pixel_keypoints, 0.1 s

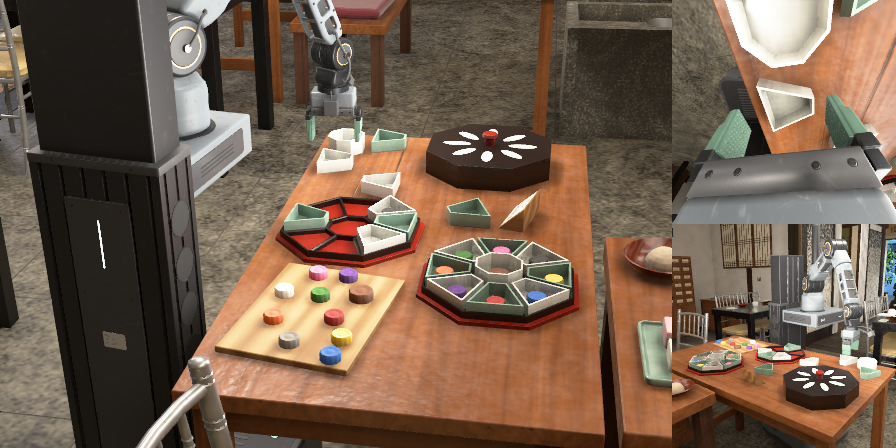R -3 -203 2234, 3 91 42, 99 3 -14, 94. Base. Camera 834, -2 -91 -42

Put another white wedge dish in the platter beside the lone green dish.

R496292496473368497523369496 B500500500
